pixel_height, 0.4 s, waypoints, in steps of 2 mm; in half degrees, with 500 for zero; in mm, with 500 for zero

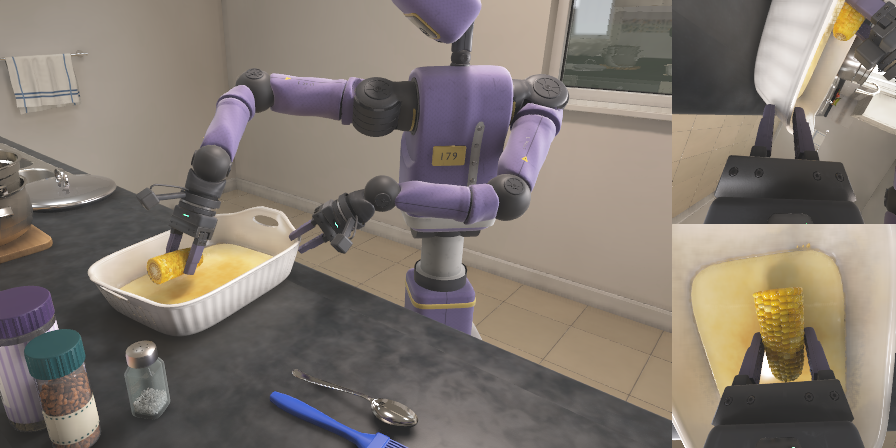R -272 393 789, -33 89 -32, -81 -9 58, 43. L -70 390 867, -83 55 9, -54 -84 5, 20. Camera 1366, 0 38 92, 100 1 0

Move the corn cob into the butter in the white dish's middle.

R205266475500500499494 L299241487500500501496
